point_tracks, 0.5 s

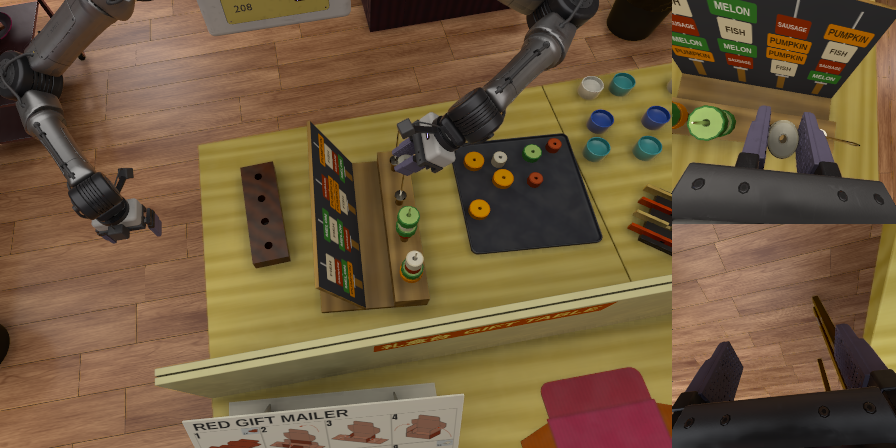R -466 16 1074, 5 41 91, 99 -16 1, 94. L 137 -128 934, -63 36 69, -7 -91 41, 28. Base. Camera 1047, -5 -41 -91
0: (108.4, 206.8, 0.965)
1: (109.8, 233.6, 1.074)
2: (158.5, 225.8, 1.075)
10: (450.2, 130.0, 0.852)
11: (401.3, 149.8, 0.944)
12: (404.4, 170.1, 0.924)
base: (0.000, 0.000, 0.000)

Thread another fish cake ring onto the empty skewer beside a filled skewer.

0: (108.4, 206.7, 0.965)
1: (109.8, 233.5, 1.073)
2: (158.5, 225.7, 1.075)
10: (446.4, 140.9, 0.885)
11: (399.6, 159.8, 0.976)
12: (402.3, 178.0, 0.958)
